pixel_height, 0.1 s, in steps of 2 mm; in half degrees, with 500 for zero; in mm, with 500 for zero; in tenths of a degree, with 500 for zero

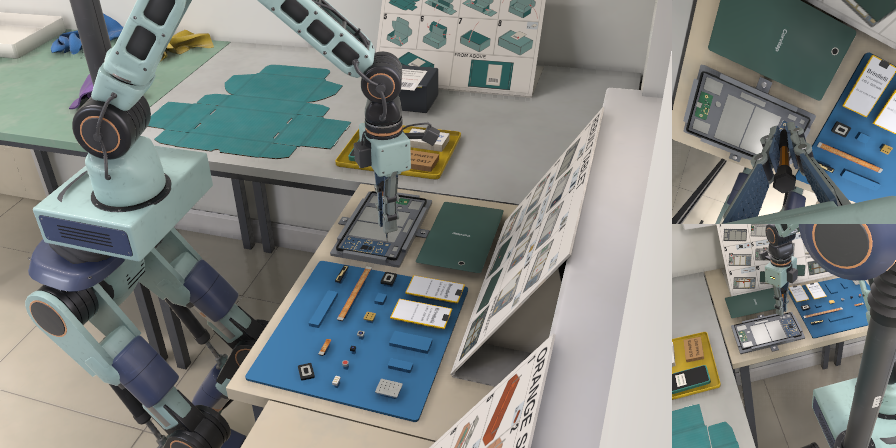R 33 793 1152, -1 100 1, 31 1 -95, 11. Base. Camera 1642, -4 57 82, 100 8 0

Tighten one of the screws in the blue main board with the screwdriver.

R386217424500446500495
